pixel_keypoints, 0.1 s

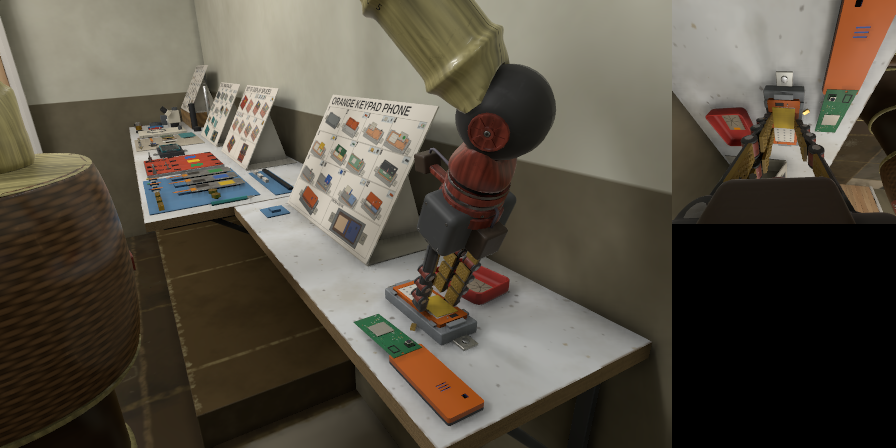R 136 92 577, -5 69 72, -88 31 -36, 33. Base. Camera 1112, -6 -93 -36

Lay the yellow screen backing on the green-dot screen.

R619511502612589499583610502 B500500500
